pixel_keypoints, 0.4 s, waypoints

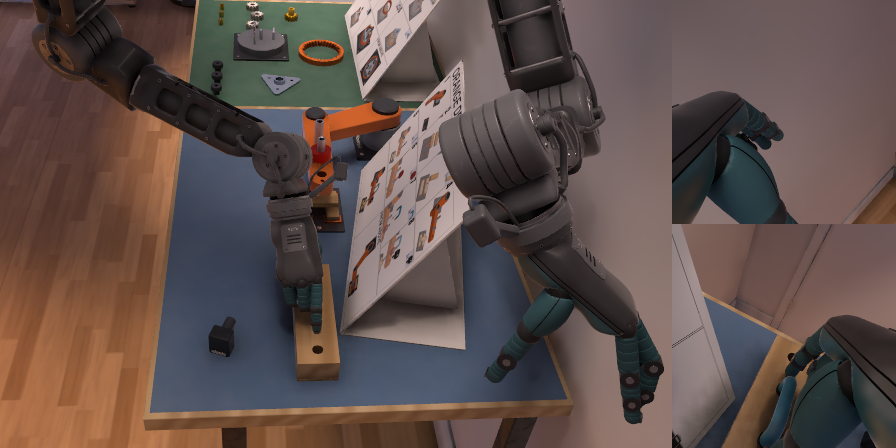R -32 116 1105, 10 75 66, 8 65 -75, 53, tips 15 0 125, 15 93 126, 6 44 75, -10 40 67. L 198 142 643, -13 90 42, -96 -23 18, 96, tips 15 12 123, 21 -106 124, 4 -106 125, -13 -107 122. Camera 1628, 7 -76 -65

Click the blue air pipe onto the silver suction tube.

R467527501476591499479640502t500503500i500496500m500500499r500500500 L765563500
